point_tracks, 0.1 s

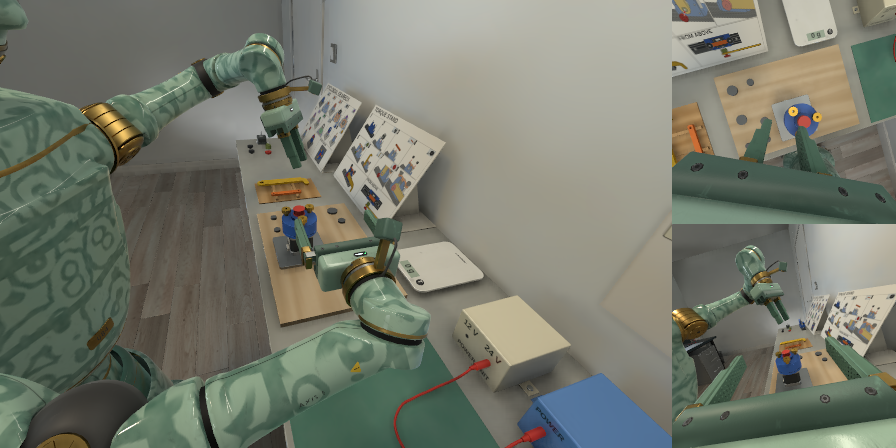R -1 -2 501, -30 -58 76, 95 -14 28, 110. L -86 -149 700, 29 83 47, -19 53 -82, 35. Camera 1322, 5 -83 -55
0: (361.2, 273.1, 0.411)
1: (295.4, 227.4, 0.483)
2: (370.6, 216.8, 0.520)
10: (278.1, 105.1, 0.643)
11: (294.1, 162.6, 0.677)
12: (301.1, 154.1, 0.722)

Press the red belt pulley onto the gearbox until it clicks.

0: (362.2, 274.6, 0.407)
1: (295.5, 228.3, 0.479)
2: (371.3, 217.4, 0.516)
10: (272.5, 96.4, 0.648)
11: (295.1, 151.8, 0.679)
12: (301.1, 143.9, 0.724)
